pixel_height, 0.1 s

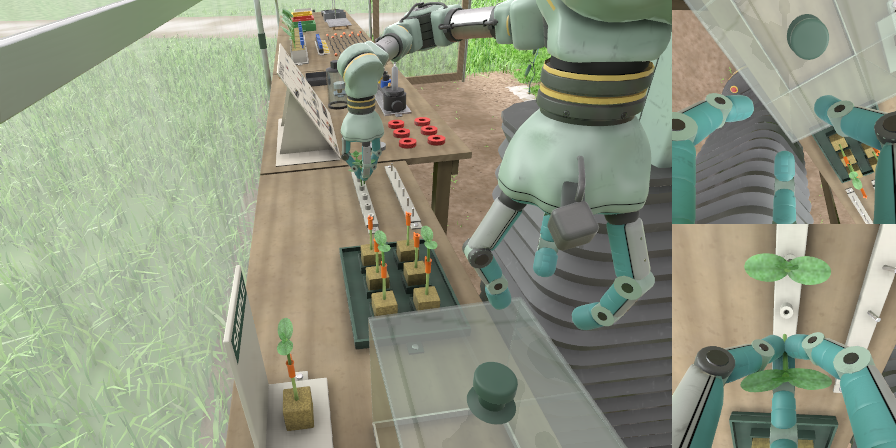R 33 453 922, -1 100 0, 93 1 -36, 0, tips 0 -8 147, 8 5 146, -6 3 147. L 153 249 276, 0 100 0, -100 0 -9, 54, tips 0 35 147, 30 -18 147, -31 -17 147. Base. Camera 539, -4 54 84, 100 7 0

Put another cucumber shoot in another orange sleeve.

R364172105500478499499t500503499i495497497m505498497 L543287289500500500501t500500500i500500500m500500500 B500500500
